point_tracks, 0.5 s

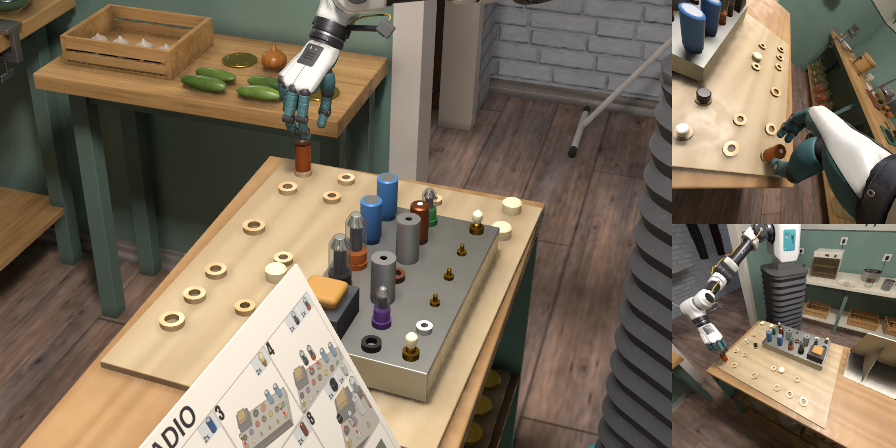R -40 -164 1716, 0 85 53, -63 41 -66, 34, tips 15 22 124, 24 71 126, 6 71 125, -10 40 66, -21 40 59. Base. Camera 882, 0 -85 -53
0: (310.3, 58.9, 1.652)
1: (321.4, 119.8, 1.733)
2: (300.6, 131.0, 1.698)
3: (0.015, 0.022, 0.124)
4: (0.024, 0.071, 0.126)
5: (0.006, 0.071, 0.125)
6: (-0.010, 0.040, 0.066)
7: (-0.021, 0.040, 0.059)
base: (0.000, 0.000, 0.000)

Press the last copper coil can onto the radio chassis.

0: (310.4, 58.7, 1.651)
1: (321.6, 119.6, 1.733)
2: (300.8, 131.0, 1.698)
3: (0.014, 0.022, 0.124)
4: (0.024, 0.072, 0.126)
5: (0.006, 0.072, 0.125)
base: (-0.026, -0.033, 0.052)
